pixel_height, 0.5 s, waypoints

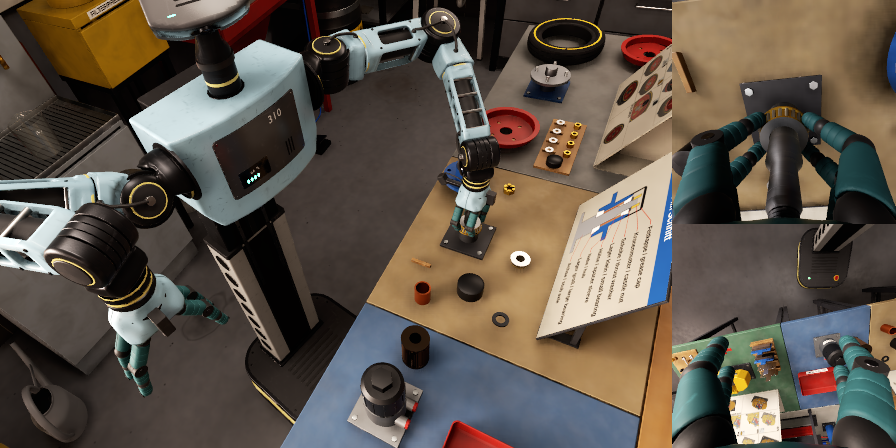R -297 557 295, 0 100 0, 67 0 75, 112, tips 19 -66 131, 19 66 131, -19 66 131, -19 -66 131. L 215 890 749, -1 100 0, 59 0 80, 36, tips 19 26 130, 19 -26 131, -19 -27 131, -19 26 130. Base. Camera 951, -10 75 66, 99 13 0

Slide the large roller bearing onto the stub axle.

R176342394 L470216080500501500521t500511500i500489500m500489500r500512500 B500500500
